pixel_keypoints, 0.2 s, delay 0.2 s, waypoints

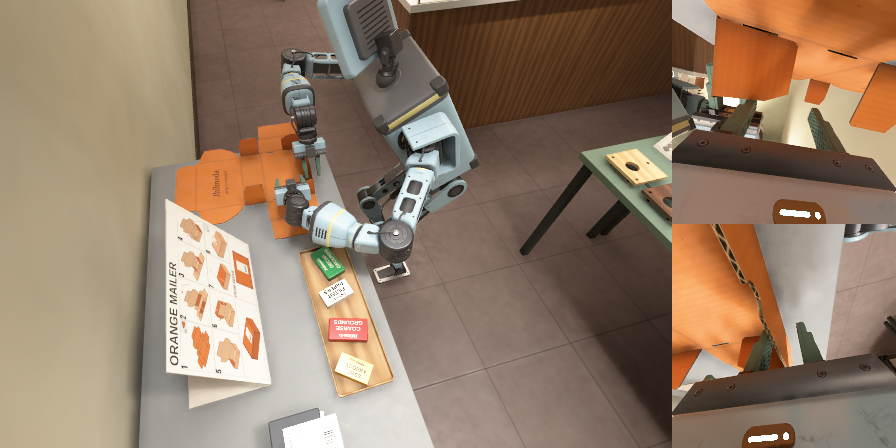R -86 -185 1326, 9 85 52, 97 -19 14, 34. L -162 -151 1263, -21 -54 81, -97 18 -13, 72. Base. Camera 1000, 1 -60 -80

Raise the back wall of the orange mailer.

R471376500472424502478422498 L457460503441438503464432502 B500500500
